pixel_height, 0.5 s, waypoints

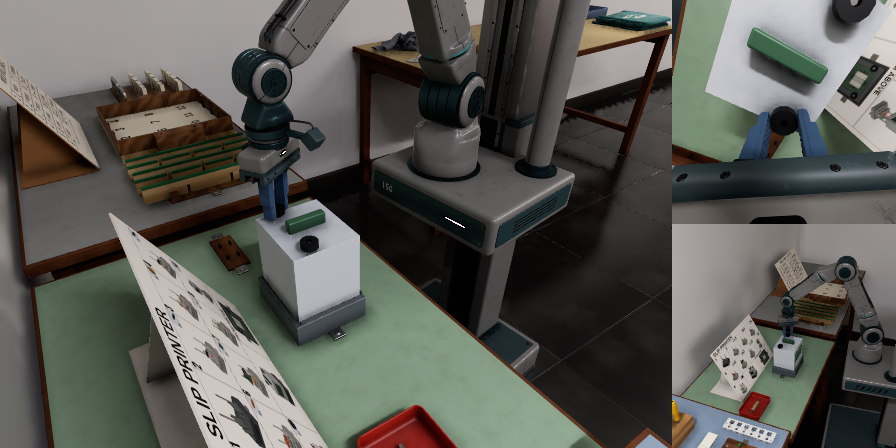R -113 416 686, 0 100 0, -43 0 -90, 28. Base. Camera 610, -1 55 83, 100 2 0

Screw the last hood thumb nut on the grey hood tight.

R276206195499632500472 B500500500
